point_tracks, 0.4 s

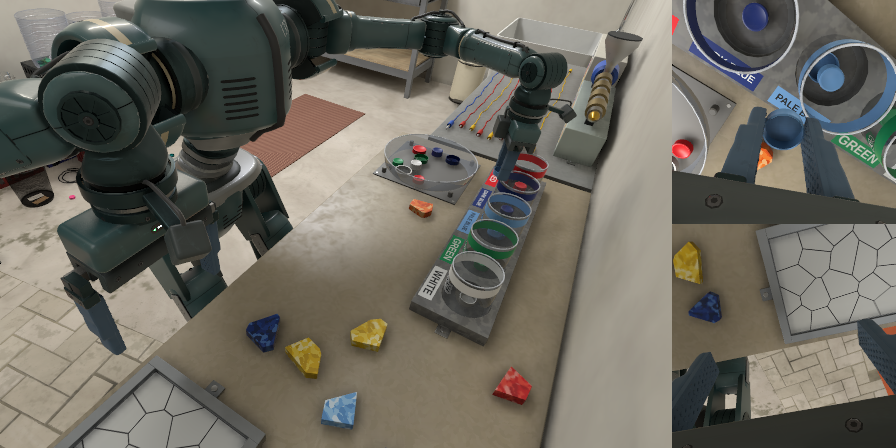R -171 74 407, -7 77 64, -52 52 -68, 110. L 353 -114 859, -8 76 64, -16 62 -76, 29. Base. Camera 585, 7 -77 -64
0: (136.0, 200.5, 0.331)
1: (211.8, 258.8, 0.451)
2: (106.4, 342.6, 0.363)
10: (522.8, 116.3, 0.782)
11: (503.1, 175.2, 0.840)
12: (499.6, 163.2, 0.878)
base: (0.000, 0.000, 0.000)

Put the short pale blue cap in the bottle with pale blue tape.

0: (136.0, 200.5, 0.331)
1: (211.9, 258.7, 0.451)
2: (106.6, 342.5, 0.363)
10: (531.1, 152.0, 0.769)
11: (511.3, 208.9, 0.828)
12: (506.6, 196.2, 0.863)
